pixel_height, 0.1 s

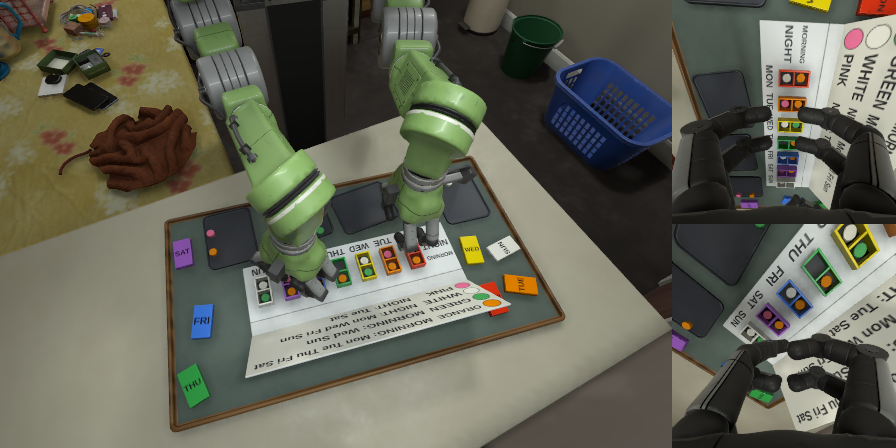R -67 563 212, -8 100 -1, 88 7 -47, 0, tips 0 0 147, 18 11 108, -18 11 109, -18 -11 109. L 121 541 298, 0 100 1, 27 1 -96, 25, tips 18 21 130, 18 -20 131, -18 -20 131, -18 20 130. Base. Camera 666, 0 87 49, 100 0 0

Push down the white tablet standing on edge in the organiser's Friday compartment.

R300273094509532494500t500500500i500500500m500500500r500500500 L402226125500500500501t500500500i500500500m500500500r500500500 B500500500
